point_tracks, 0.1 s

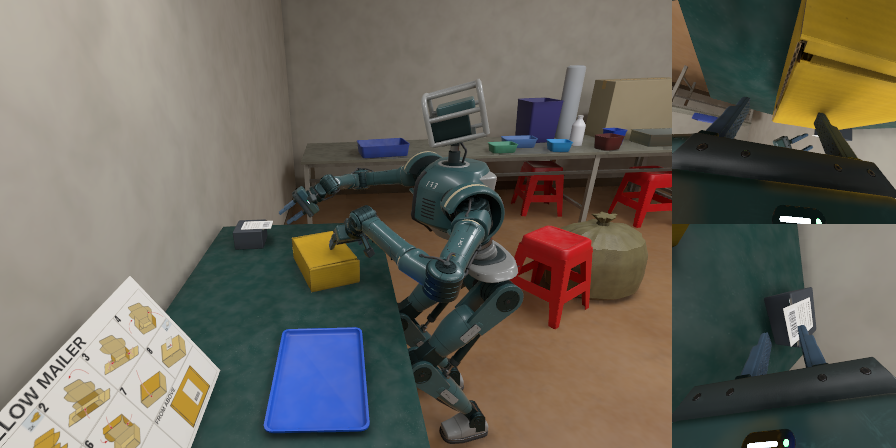R -193 -29 1514, -81 58 10, -58 -74 -36, 38. L 33 64 1304, -21 39 90, -95 16 -28, 90. Base. Camera 672, -4 -92 -39
0: (309.7, 197.1, 1.502)
1: (289.5, 221.2, 1.524)
2: (280.0, 209.9, 1.503)
10: (354.1, 228.8, 1.196)
11: (329.2, 245.3, 1.288)
12: (360.5, 239.6, 1.320)
base: (0.000, 0.000, 0.000)

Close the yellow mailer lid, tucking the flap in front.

0: (308.6, 200.0, 1.500)
1: (287.2, 222.1, 1.530)
2: (278.4, 210.4, 1.510)
10: (354.0, 230.7, 1.199)
11: (329.6, 247.3, 1.292)
12: (360.8, 241.2, 1.322)
